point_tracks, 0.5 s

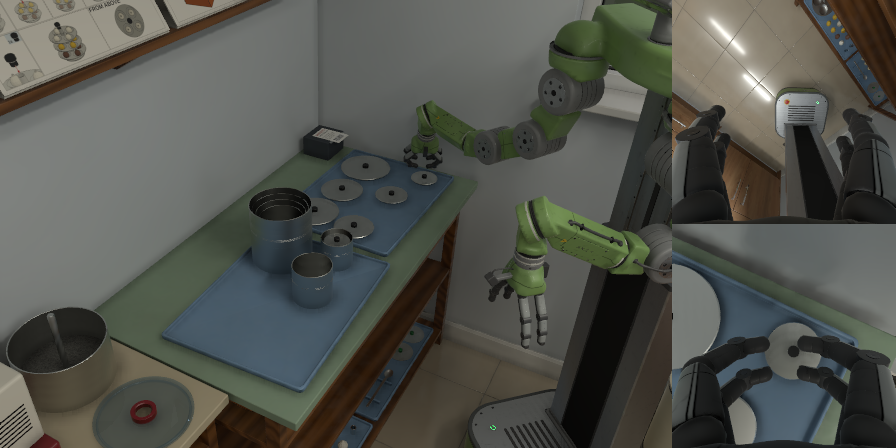R 299 -211 2290, 1 53 85, 100 4 -4, 27, tips 19 -21 131, 18 21 131, -18 21 131, -18 -21 130. L 385 199 1403, -1 83 56, -27 -54 80, 126, tips 18 74 147, 18 -74 147, -18 -74 147, -18 74 147. Base. Camera 1177, 1 -83 -56
0: (424.2, 140.6, 2.189)
1: (413.8, 162.3, 2.291)
2: (427.2, 162.8, 2.289)
3: (0.019, -0.021, 0.131)
4: (0.018, 0.021, 0.131)
5: (-0.018, 0.021, 0.131)
6: (-0.018, -0.021, 0.130)
10: (524.5, 272.0, 1.336)
11: (499.1, 294.5, 1.461)
12: (532.2, 339.4, 1.345)
13: (0.018, 0.074, 0.147)
14: (0.018, -0.074, 0.147)
15: (-0.018, -0.074, 0.147)
16: (-0.018, 0.074, 0.147)
base: (0.000, 0.000, 0.000)

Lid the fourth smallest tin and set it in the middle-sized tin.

0: (427.4, 148.5, 2.223)
1: (417.8, 169.3, 2.326)
2: (430.9, 170.1, 2.323)
10: (524.5, 272.1, 1.335)
11: (499.1, 294.6, 1.461)
12: (532.2, 339.5, 1.345)
